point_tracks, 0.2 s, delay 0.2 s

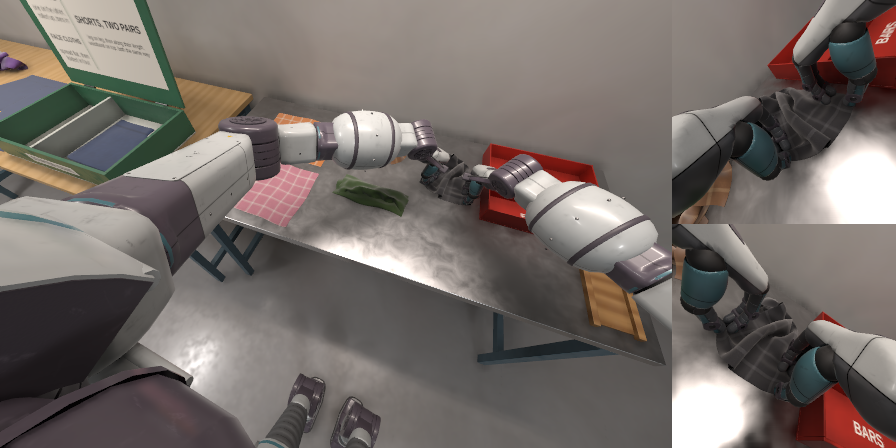R 459 -98 834, 0 53 85, 35 -80 49, 21, tips 21 37 153, 30 79 154, 6 79 154. L 337 -162 878, 1 54 84, -77 54 -33, 2, tips 22 -51 149, 30 -72 152, 6 -76 153. Base. Head 24 57. Camera 671, 0 -54 -84
0: (484.7, 170.6, 0.732)
1: (466.1, 199.5, 0.824)
2: (467.0, 190.8, 0.844)
3: (0.021, 0.037, 0.153)
4: (0.030, 0.079, 0.154)
5: (0.006, 0.079, 0.154)
10: (437.9, 153.5, 0.777)
11: (424.5, 180.5, 0.875)
12: (428.4, 177.6, 0.882)
13: (0.022, -0.051, 0.149)
14: (0.030, -0.072, 0.152)
15: (0.006, -0.076, 0.153)
base: (0.000, 0.000, 0.000)
head: (0.421, 1.001)

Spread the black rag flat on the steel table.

0: (484.0, 171.8, 0.735)
1: (465.7, 199.5, 0.829)
2: (466.4, 192.6, 0.845)
3: (0.021, 0.043, 0.152)
4: (0.030, 0.076, 0.154)
5: (0.006, 0.077, 0.153)
10: (437.3, 153.6, 0.778)
11: (423.5, 181.0, 0.875)
12: (428.6, 177.2, 0.884)
13: (0.021, -0.045, 0.152)
14: (0.030, -0.074, 0.153)
head: (0.420, 1.001)
